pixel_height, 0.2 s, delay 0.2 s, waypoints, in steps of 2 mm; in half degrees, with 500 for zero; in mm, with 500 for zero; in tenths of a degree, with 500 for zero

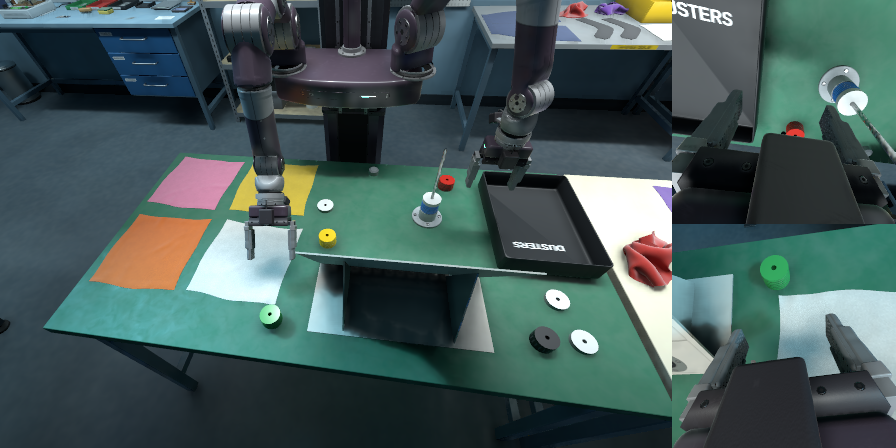R -186 615 433, -2 70 -71, -100 1 3, 94. L 376 534 586, 0 100 0, -99 0 14, 94. Base. Camera 1503, -3 76 65, 100 4 0

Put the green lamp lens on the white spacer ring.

R268282434500500500500 L490181485 B501500500
